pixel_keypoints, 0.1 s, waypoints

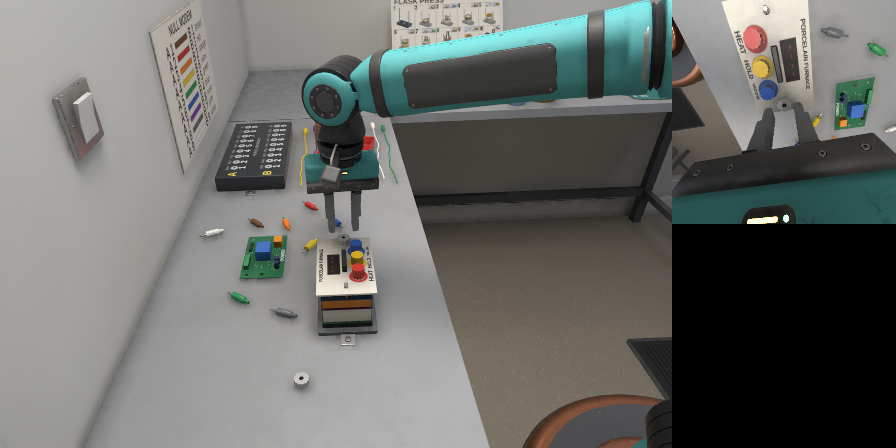R 12 -2 797, 4 83 56, -100 7 -4, 28. Base. Camera 1372, -4 -83 -56

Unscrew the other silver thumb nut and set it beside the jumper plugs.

R504421521521514518493517519 B500500500
